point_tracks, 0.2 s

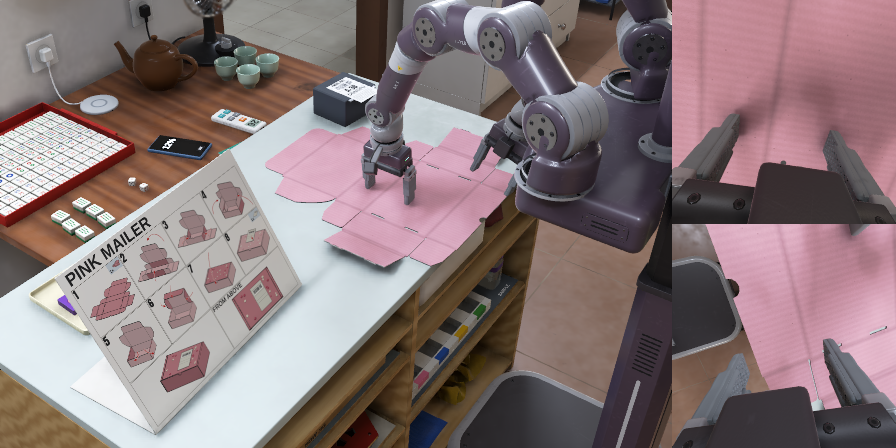R 341 -102 1808, -29 72 64, -74 -59 33, 82. L 118 -77 1841, 9 71 70, 81 36 -47, 92. Base. Camera 1074, -1 -79 -61
0: (515.6, 132.5, 1.732)
1: (511.2, 189.5, 1.791)
2: (473.6, 162.7, 1.825)
10: (386.3, 146.2, 1.758)
11: (410.2, 197.1, 1.815)
12: (367.5, 179.9, 1.867)
base: (0.000, 0.000, 0.000)

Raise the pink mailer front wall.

0: (516.0, 143.0, 1.739)
1: (511.3, 199.2, 1.799)
2: (472.9, 173.0, 1.829)
10: (390.3, 150.1, 1.755)
11: (414.4, 200.9, 1.812)
12: (371.1, 183.6, 1.864)
